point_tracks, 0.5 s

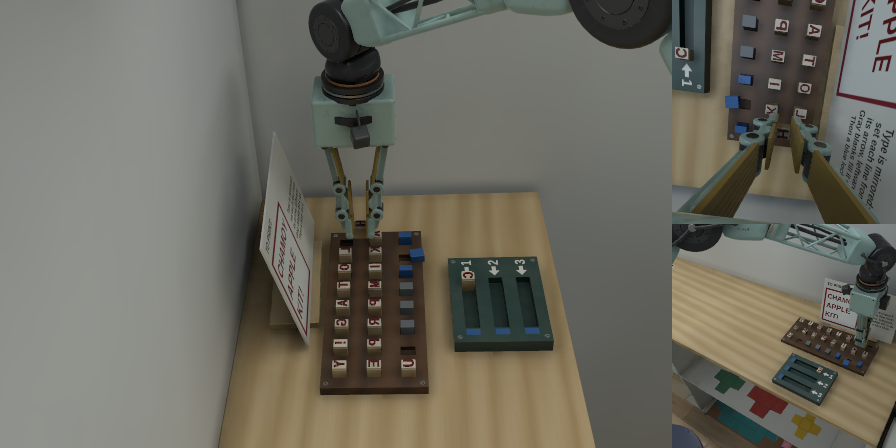R 38 -5 1483, 6 80 60, -100 2 7, 19. Base. Camera 1850, -6 -80 -60
0: (355.7, 156.6, 1.411)
1: (371.2, 219.9, 1.482)
2: (346.8, 220.3, 1.484)
base: (0.000, 0.000, 0.000)

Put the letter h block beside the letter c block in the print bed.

0: (421.7, 177.1, 1.349)
1: (432.5, 242.4, 1.419)
2: (411.9, 242.9, 1.422)
